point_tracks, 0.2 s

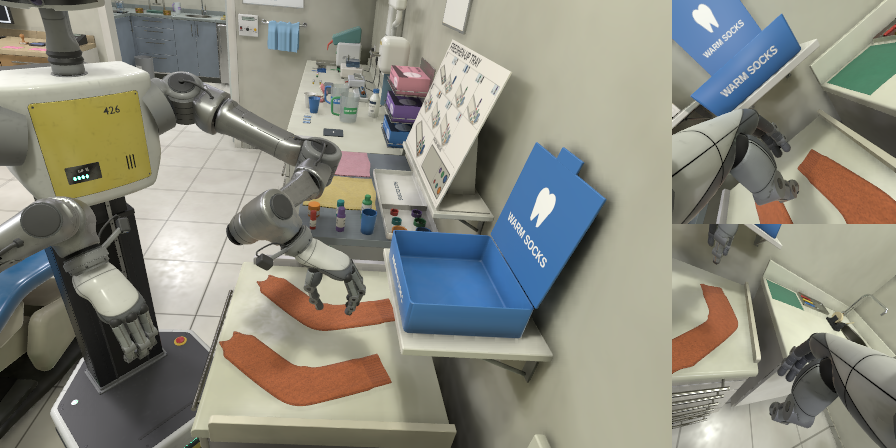R -359 203 727, -8 85 52, 79 38 -48, 40, tips 14 23 134, 25 79 136, 6 80 135, -11 80 131. L -3 164 824, 5 84 53, -99 0 11, 43, tips 14 -20 134, 25 -79 136, 6 -80 135, -11 -80 131. Base. Camera 1562, 8 -85 -52
0: (120.2, 285.6, 0.664)
1: (124.0, 328.8, 0.742)
2: (142.7, 346.2, 0.713)
3: (0.014, 0.023, 0.134)
4: (0.025, 0.079, 0.136)
5: (0.006, 0.080, 0.135)
6: (-0.011, 0.080, 0.131)
10: (329.7, 256.6, 0.760)
11: (317.9, 303.9, 0.827)
12: (348.9, 304.7, 0.821)
13: (0.014, -0.020, 0.134)
14: (0.025, -0.079, 0.136)
15: (0.006, -0.080, 0.135)
16: (-0.011, -0.080, 0.131)
base: (0.000, 0.000, 0.000)

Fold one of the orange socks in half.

0: (153.4, 292.7, 0.703)
1: (155.0, 334.5, 0.778)
2: (172.3, 348.9, 0.753)
3: (0.014, 0.029, 0.133)
4: (0.025, 0.073, 0.135)
5: (0.006, 0.078, 0.135)
6: (-0.011, 0.078, 0.131)
10: (334.4, 274.0, 0.777)
11: (326.2, 319.8, 0.843)
12: (352.9, 317.4, 0.842)
13: (0.015, -0.029, 0.133)
14: (0.025, -0.072, 0.135)
15: (0.006, -0.078, 0.135)
16: (-0.011, -0.078, 0.131)
